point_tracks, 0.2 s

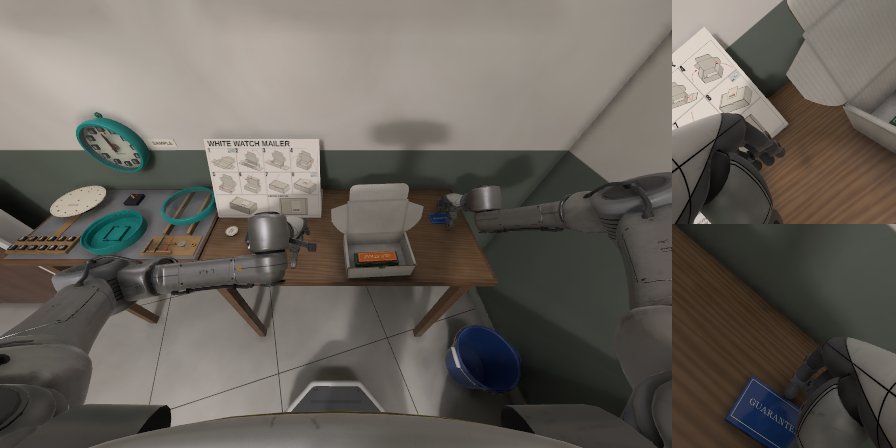R 433 -27 910, 0 65 76, -8 -76 64, 40, tips 13 12 128, 17 88 129, 7 47 80, -11 43 71. L -107 70 677, 0 65 76, -13 75 -65, 104, tips 9 10 133, 24 -113 135, 6 -113 135, -11 -113 132. Base. Head 0 49. Camera 1479, 0 -66 -75
0: (453.3, 194.5, 0.819)
1: (444.4, 222.0, 0.891)
2: (438.7, 211.1, 0.929)
3: (0.013, 0.012, 0.128)
4: (0.017, 0.088, 0.129)
5: (0.007, 0.047, 0.080)
6: (-0.011, 0.043, 0.071)
10: (294.3, 219.9, 0.586)
11: (294.8, 264.1, 0.637)
12: (304.2, 230.5, 0.717)
13: (0.009, 0.010, 0.133)
14: (0.024, -0.113, 0.135)
15: (0.006, -0.113, 0.135)
16: (-0.011, -0.113, 0.132)
base: (0.000, 0.000, 0.000)
head: (0.000, 0.850)

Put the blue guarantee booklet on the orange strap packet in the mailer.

0: (452.5, 195.3, 0.822)
1: (443.3, 221.9, 0.898)
2: (438.3, 212.1, 0.932)
3: (0.015, 0.018, 0.123)
4: (0.017, 0.084, 0.124)
10: (294.5, 219.7, 0.587)
11: (295.0, 263.8, 0.638)
12: (304.3, 230.3, 0.718)
14: (0.025, -0.113, 0.135)
15: (0.007, -0.113, 0.135)
